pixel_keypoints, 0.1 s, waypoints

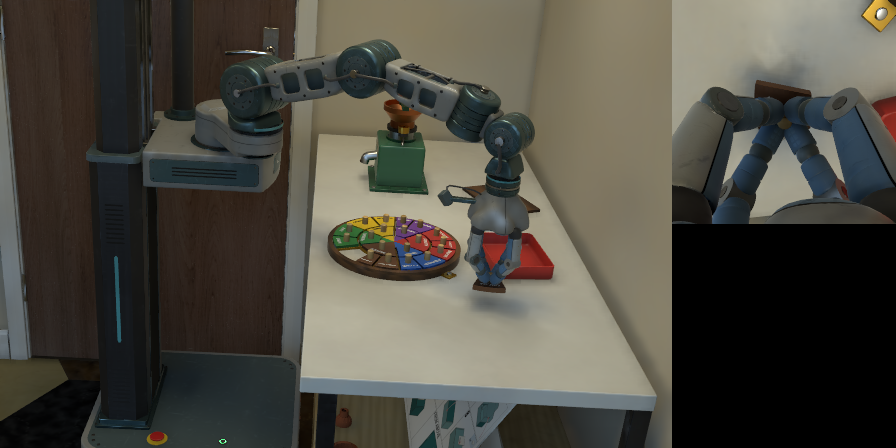R 281 88 1650, -5 92 40, 83 -18 52, 7, tips 0 -13 156, 13 0 157, 0 13 157, -12 0 157. Base. Camera 783, 6 -91 -40

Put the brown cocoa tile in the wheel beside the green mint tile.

R616443518604534520614533516t500510495i482500490m500483490r517500490 B500500500
